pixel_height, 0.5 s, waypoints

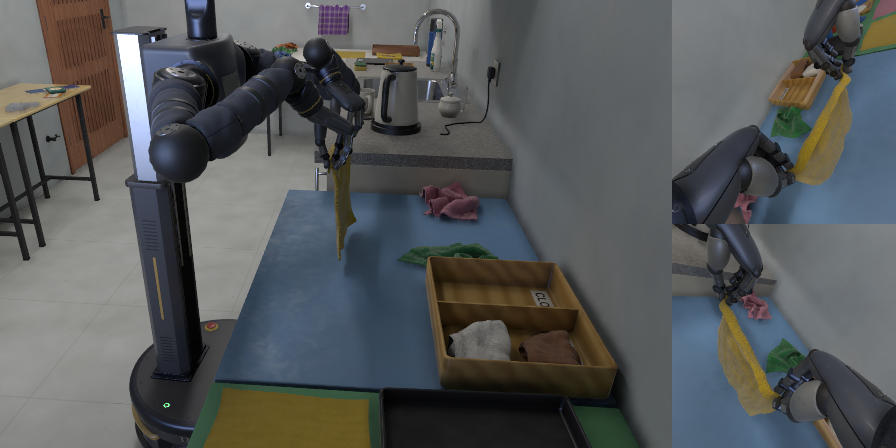R -1 399 1152, -1 100 0, 93 1 37, 1, tips 15 36 126, 20 54 126, 4 51 126, -12 47 122, -28 49 110. L 29 402 1357, 0 100 0, -78 0 62, 0, tips 15 -38 125, 20 -54 126, 3 -50 125, -12 -47 122, -28 -49 109. Base. Camera 670, 1 43 90, 100 -2 0

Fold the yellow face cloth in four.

R331160270500500500499t503528489i499485494m501492496r500500500l500500500 L343135268t503474489i499514494m502506496r500501500l500499500 B500500500
